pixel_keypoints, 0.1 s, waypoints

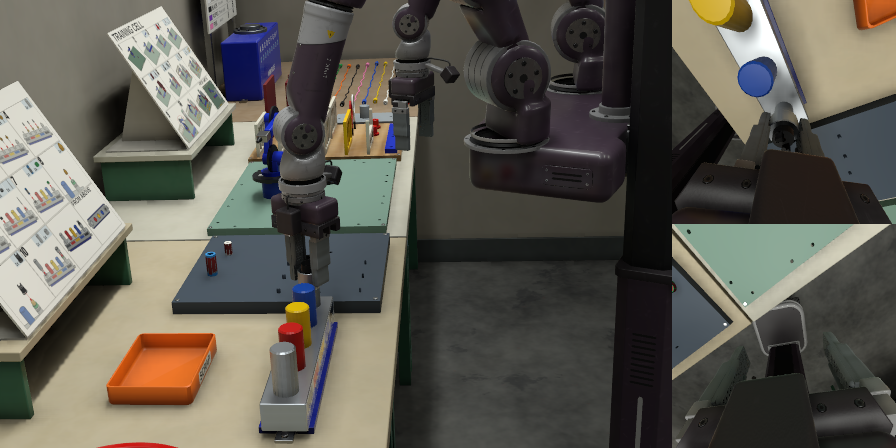R 154 -170 1844, 6 94 35, 50 -33 80, 94. L -40 75 1431, 6 93 35, -76 -18 62, 34. Base. Camera 648, -6 -94 -35

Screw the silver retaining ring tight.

R575279500564380500589358500 L467461499468564501478580498 B501500500
